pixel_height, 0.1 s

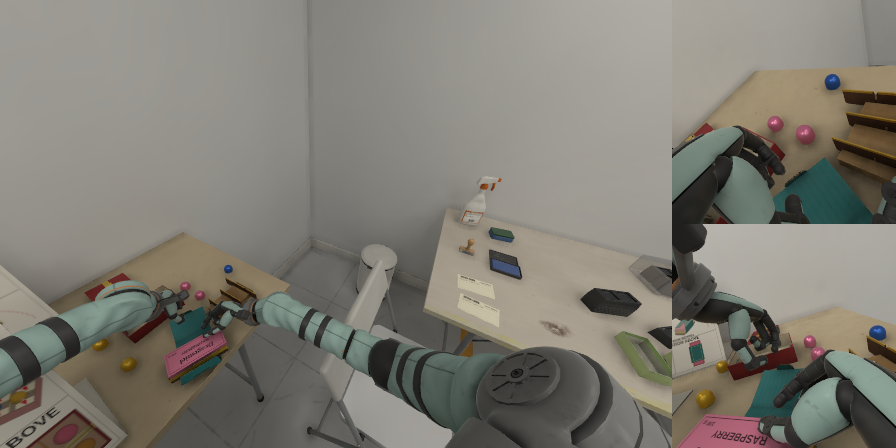R -305 572 316, -70 46 -54, -61 0 79, 6, tips 15 26 105, 13 53 105, 5 36 63. L -383 562 353, 24 97 8, 61 -9 -79, 13, tips 14 -21 91, 14 -57 91, 5 -36 63. Base. Camera 617, 3 58 82, 100 -5 0

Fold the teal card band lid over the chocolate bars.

R206330038501500499502t483498498i500500500m500500500 L181316025500500500501t500500500i500500500m500500500 B500500500
